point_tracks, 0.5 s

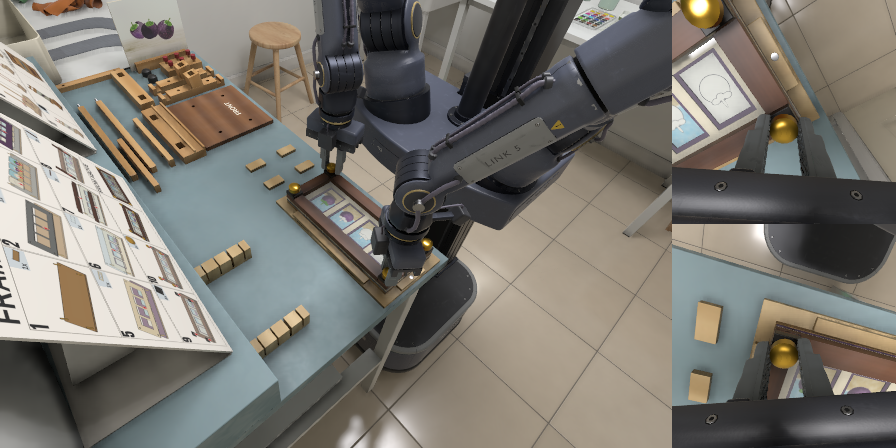R -8 -131 858, -7 63 77, 89 39 -25, 24. L 96 86 686, -8 64 77, 11 77 -63, 24. Base. Camera 634, 7 -64 -77
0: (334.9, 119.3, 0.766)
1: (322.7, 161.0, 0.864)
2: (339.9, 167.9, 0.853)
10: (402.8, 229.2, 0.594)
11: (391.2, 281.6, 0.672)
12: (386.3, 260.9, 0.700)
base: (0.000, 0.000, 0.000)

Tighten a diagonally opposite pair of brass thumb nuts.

0: (334.9, 119.9, 0.766)
1: (331.4, 160.2, 0.868)
2: (331.0, 170.1, 0.847)
10: (402.5, 228.7, 0.595)
11: (381.2, 274.6, 0.680)
12: (395.2, 267.0, 0.693)
